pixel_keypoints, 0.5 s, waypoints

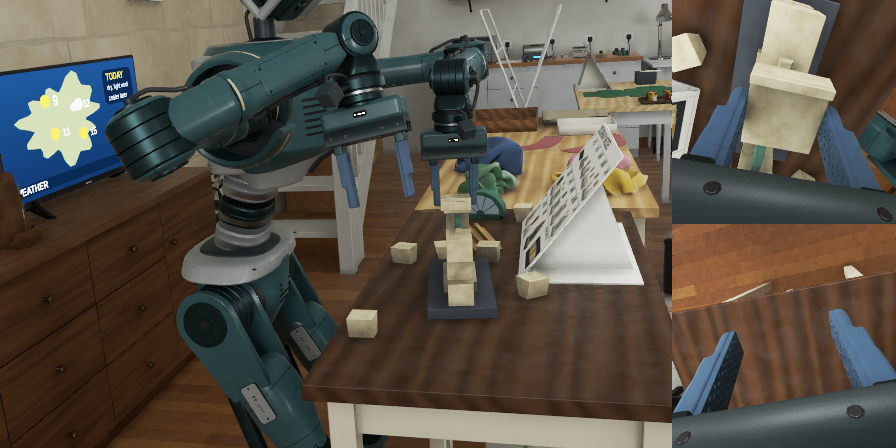R 59 -40 1033, 20 98 2, -94 18 30, 66. L 209 -46 1361, 7 96 27, -99 4 12, 51. Base. Camera 522, -7 -96 -26

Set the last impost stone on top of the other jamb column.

R525321500 L618362491602465491638463491
